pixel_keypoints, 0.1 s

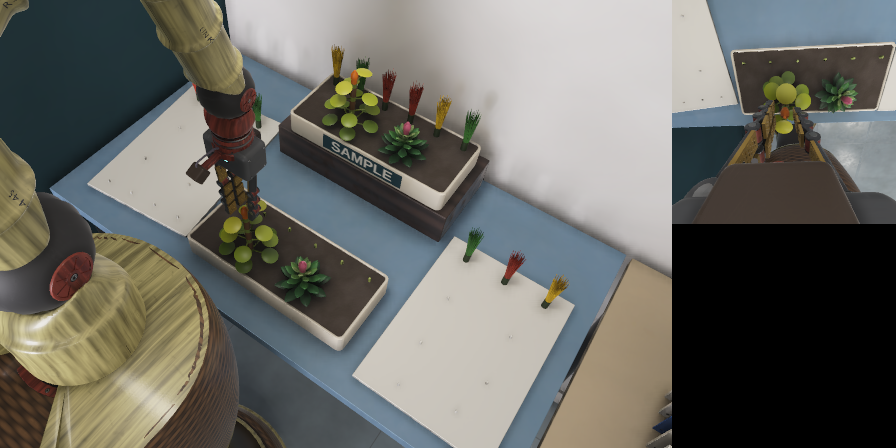R -167 -34 1056, -4 56 82, 81 50 -30, 29. Base. Camera 1053, 3 -58 -82

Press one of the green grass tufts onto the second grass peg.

R402406500397461500418480500 B500500500
